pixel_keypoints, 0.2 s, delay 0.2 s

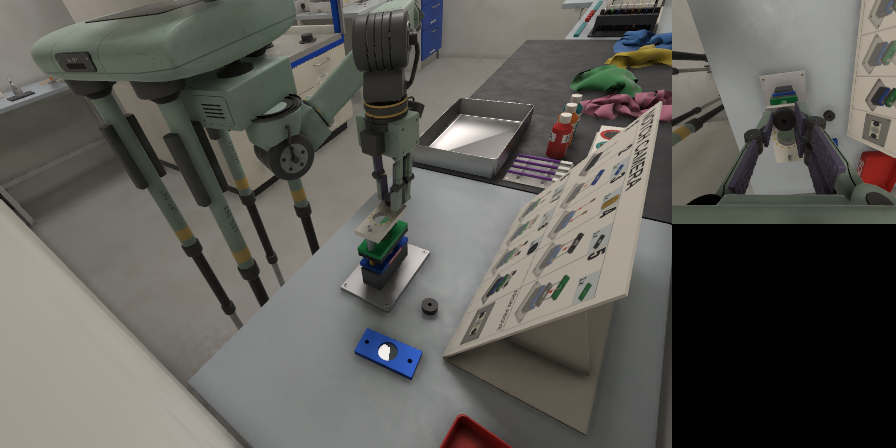R 99 -55 601, 16 75 64, 70 37 -60, 26. Base. Camera 532, -16 -75 -64

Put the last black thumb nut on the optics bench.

R550356496544446493564455500 B500500500
